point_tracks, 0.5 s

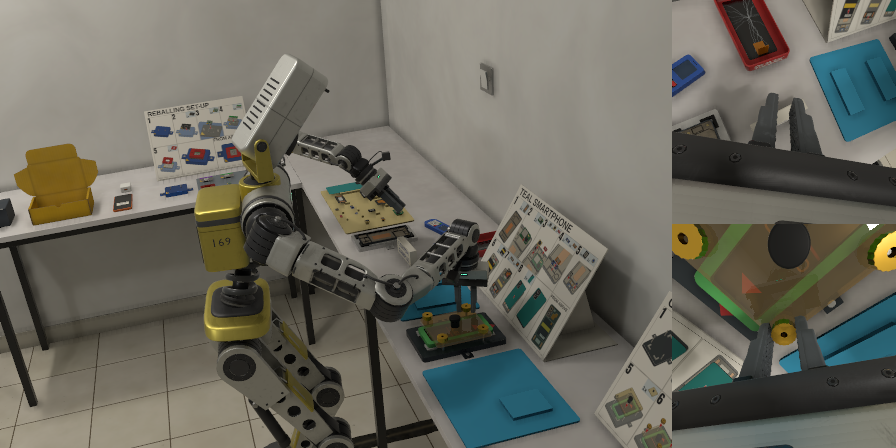R 330 209 1862, 10 90 42, -96 -2 28, 24. L 189 -52 2183, 73 69 3, -37 42 -82, 14. Base. Camera 1835, -10 -90 -42
0: (464.0, 264.0, 1.812)
1: (474.1, 306.1, 1.856)
2: (456.4, 305.1, 1.868)
10: (369.3, 177.5, 2.180)
11: (396.8, 207.7, 2.169)
12: (400.2, 203.0, 2.197)
base: (0.000, 0.000, 0.000)

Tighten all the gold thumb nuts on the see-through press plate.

0: (463.7, 262.9, 1.811)
1: (476.4, 305.1, 1.854)
2: (453.5, 303.9, 1.870)
10: (369.2, 177.5, 2.180)
11: (396.7, 207.7, 2.169)
12: (400.2, 203.0, 2.197)
